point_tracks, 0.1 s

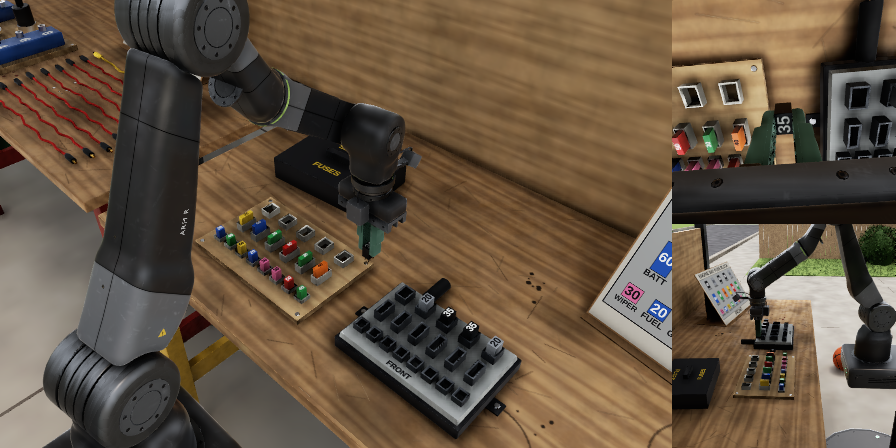R 59 37 1033, 0 76 64, 71 45 -54, 15. Base. Camera 795, -1 -77 -64
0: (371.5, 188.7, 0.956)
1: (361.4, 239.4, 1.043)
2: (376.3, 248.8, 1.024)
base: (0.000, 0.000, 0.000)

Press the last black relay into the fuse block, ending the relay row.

0: (395.1, 203.5, 0.929)
1: (386.4, 256.6, 1.012)
2: (395.4, 262.2, 1.001)
